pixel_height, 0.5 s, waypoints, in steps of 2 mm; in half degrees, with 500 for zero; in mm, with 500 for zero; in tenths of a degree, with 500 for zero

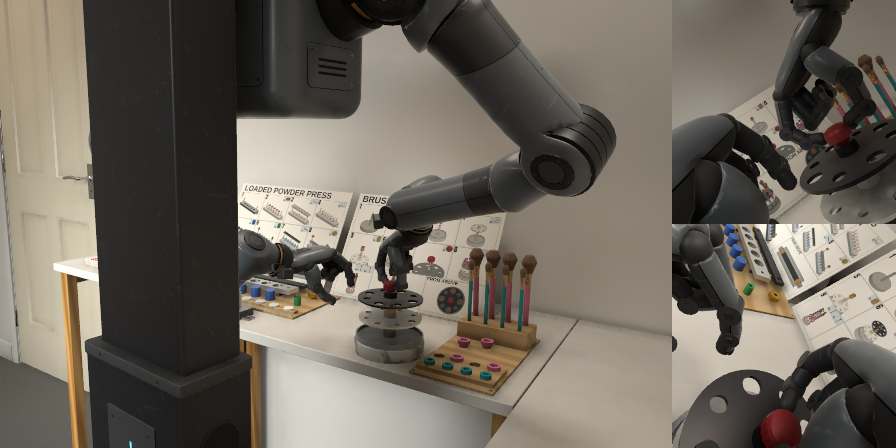R 119 318 1105, -1 100 -1, -25 1 97, 13, tips 17 26 107, 26 66 109, 6 45 63, -14 42 56. L 10 324 1108, 51 81 30, -60 58 -54, 21, tips 17 -21 123, 26 -72 124, 6 -44 75, -13 -40 67. Base. Camera 1250, 0 17 99, 100 -1 0

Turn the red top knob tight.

R392287465500589498499t500499500i500500499m500500500r500499500 L338288463500500500499t500501500i500499500m500500499r500500500 B500500500
